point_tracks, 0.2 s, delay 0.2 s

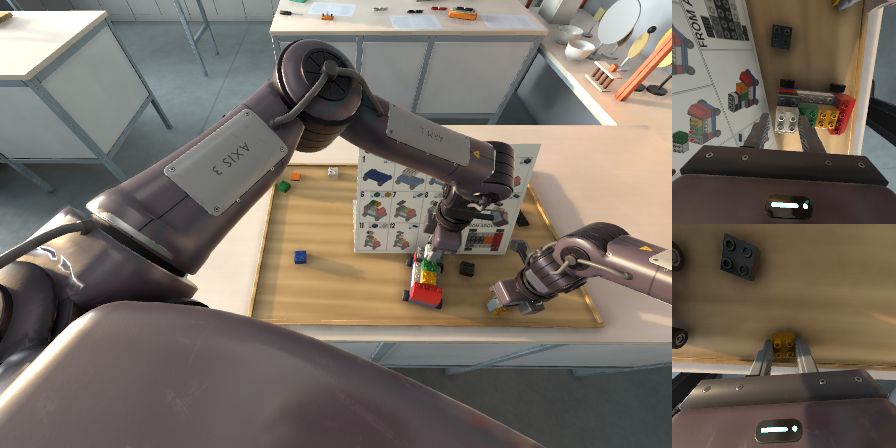R 401 199 657, 0 56 83, 99 -11 7, 31. L 237 59 655, 1 56 83, -25 80 -54, 42. Base. Head 24 56. Camera 686, 0 -56 -83
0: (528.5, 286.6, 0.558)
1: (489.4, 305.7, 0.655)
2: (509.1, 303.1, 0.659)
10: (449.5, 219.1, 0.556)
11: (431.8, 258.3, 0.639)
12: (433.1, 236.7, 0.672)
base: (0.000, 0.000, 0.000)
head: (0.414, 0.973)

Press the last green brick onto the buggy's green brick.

0: (528.6, 287.0, 0.558)
1: (491.7, 305.7, 0.656)
2: (506.9, 303.6, 0.659)
10: (427.6, 211.3, 0.533)
11: (413.7, 254.3, 0.614)
12: (413.2, 229.6, 0.651)
